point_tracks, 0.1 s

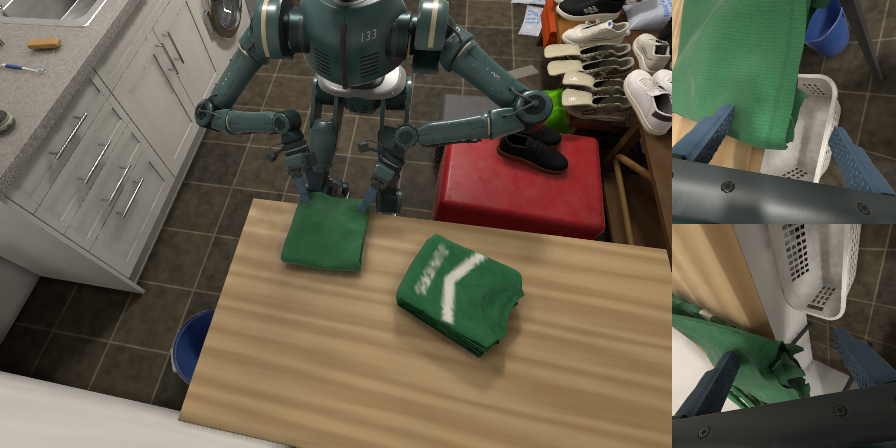R -73 -83 1107, 28 93 24, 19 -30 93, 94. L 80 -59 1084, -48 80 35, 18 -31 94, 94. Base. Camera 1738, -8 -48 -87
0: (296.2, 152.7, 1.078)
1: (303.9, 198.7, 1.054)
2: (314.1, 189.4, 1.160)
10: (386.7, 164.5, 1.042)
11: (366.1, 196.6, 1.137)
12: (361.7, 207.1, 1.031)
base: (0.000, 0.000, 0.000)

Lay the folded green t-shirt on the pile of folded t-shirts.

0: (294.9, 154.1, 1.069)
1: (302.6, 200.6, 1.044)
2: (313.0, 191.1, 1.151)
10: (386.5, 166.5, 1.031)
11: (365.5, 198.5, 1.127)
12: (361.2, 209.6, 1.021)
